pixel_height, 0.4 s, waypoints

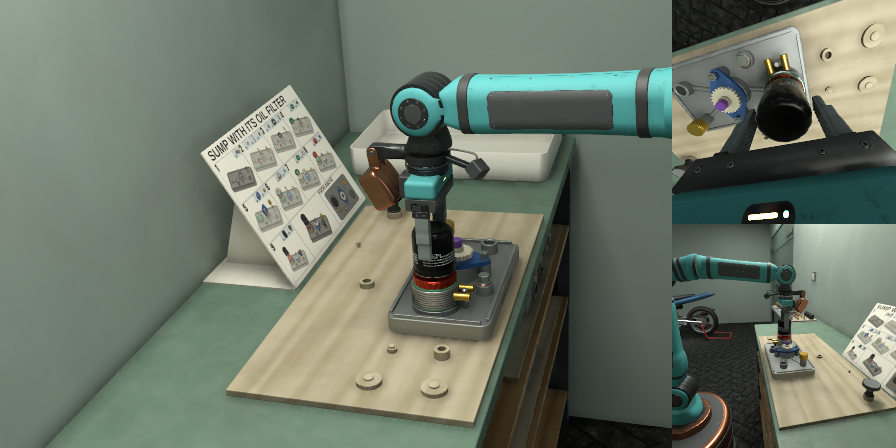R 93 628 1305, 0 100 0, -36 0 -93, 76. Camera 788, -4 41 91, 100 10 0

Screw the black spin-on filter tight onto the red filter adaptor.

R432240160500383500500
